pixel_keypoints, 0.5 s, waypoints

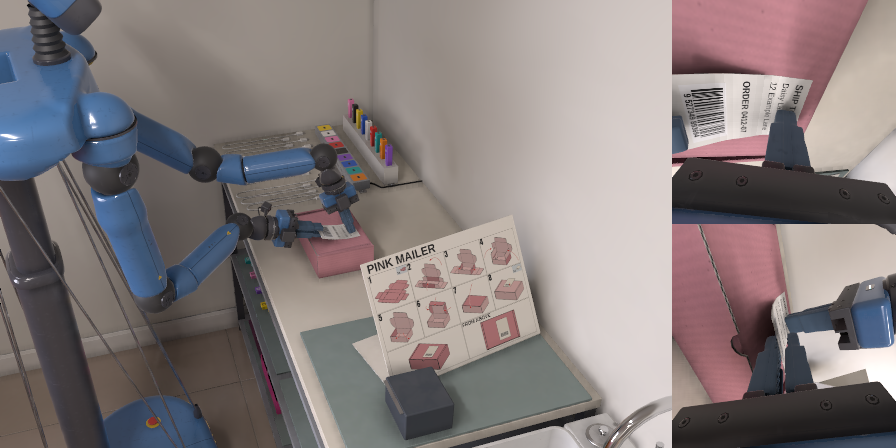R -52 16 2084, 92 4 38, 23 -86 -46, 10. L 40 10 2105, 33 85 41, 90 -42 14, 0. Base. Camera 1238, -2 -84 -54

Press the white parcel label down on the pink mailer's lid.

R425508472 L499451501516504501510508501 B500500500
